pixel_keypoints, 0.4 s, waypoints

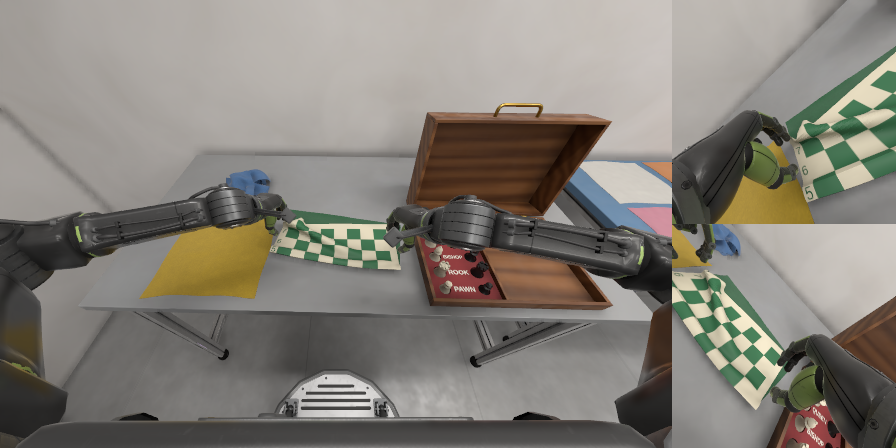R 151 40 546, -1 60 80, -22 -78 58, 32, tips 15 24 124, 24 72 125, 6 70 125, -10 40 65, -21 39 59. L -161 1 624, 1 57 82, -15 81 -57, 37, tips 15 -22 124, 23 -74 125, 6 -74 125, -10 -40 66, -21 -39 59. Base. Head 0 49. Camera 531, 0 -66 -75

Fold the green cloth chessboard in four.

R566507541557561536553530540t500499500i500499500m500501500r500500501l500500500 L428477473437531480444508474t500499500i500502500m500502500r500500501l500500501 B500500500
